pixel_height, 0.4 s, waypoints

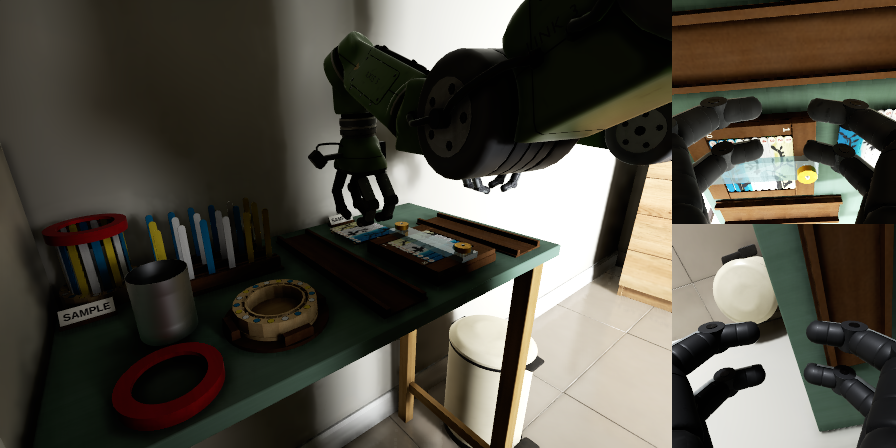R 344 201 770, 0 100 0, -95 0 -32, 32, tips 19 -24 131, 18 24 131, -18 23 130, -18 -23 130. L 41 196 579, 4 100 3, -47 -1 89, 31, tips 18 24 130, 18 -23 131, -18 -24 130, -18 24 131. Base. Camera 280, -1 33 95, 100 4 0

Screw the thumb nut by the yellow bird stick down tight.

R488191079500500500501t500500500i500500500m500500500r500500500 L326227092496482503500t500500500i500500500m500499500r500500500 B500500500
